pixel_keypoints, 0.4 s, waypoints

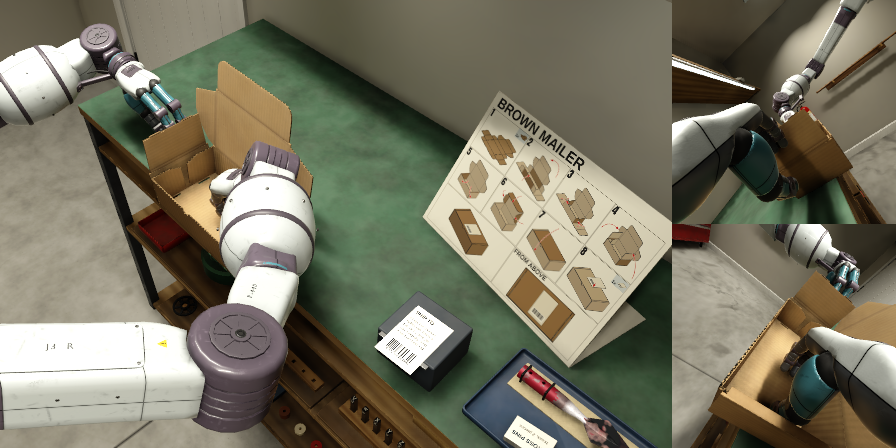R -194 -1 1373, 6 64 77, -68 -54 50, 56, tips 21 20 153, 30 96 155, 6 96 155. L -353 -197 1436, 52 81 26, -50 4 87, 55, tips 21 -20 153, 30 -96 154, 6 -96 155. Base. Camera 1866, -1 -68 -73

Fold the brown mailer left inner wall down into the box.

R394443507416520504393488507t500499500i500509501m500500500 L310297490338375493349366488t500501500i500499500m500498499 B500500500
